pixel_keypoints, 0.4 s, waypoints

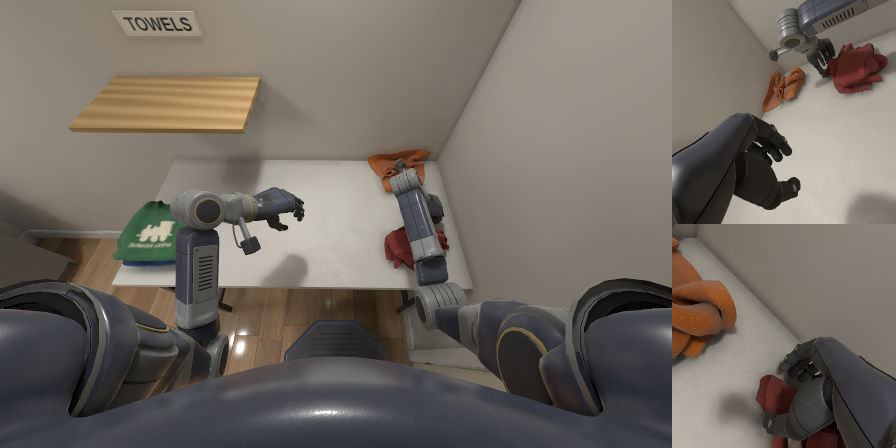R 292 -30 780, 0 50 87, 98 -15 9, 56, tips 15 11 125, 21 82 126, 4 82 126, -13 82 121, -27 85 109. L -119 -6 594, 13 39 91, -75 63 -17, 28, tips 15 -25 124, 21 -69 126, 4 -68 125, -13 -69 122, -28 -71 110. Base. Head 0 60. Camera 694, 0 -50 -87

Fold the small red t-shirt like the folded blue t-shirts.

R594459523573492520590487519i500500500m500500500r500500500l500500500 L438462500448503501461487499t500500500i500500500m500500500r500500500l500500500 B500500500 E500499
